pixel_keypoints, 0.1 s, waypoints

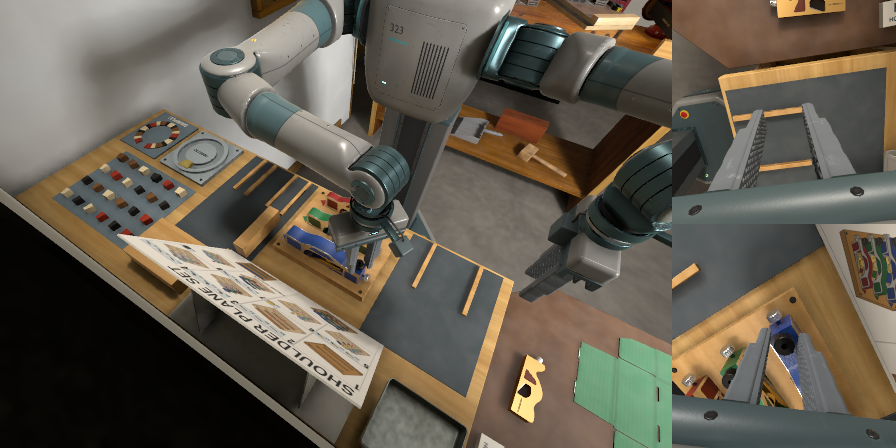R 50 84 634, -3 58 81, -94 25 -21, 29. L 347 104 530, -4 58 81, -53 68 -51, 40. Base. Camera 649, 3 -58 -81

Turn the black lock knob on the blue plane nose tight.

R529511499527555494518560504 L741535500691607501697567500 B500500500
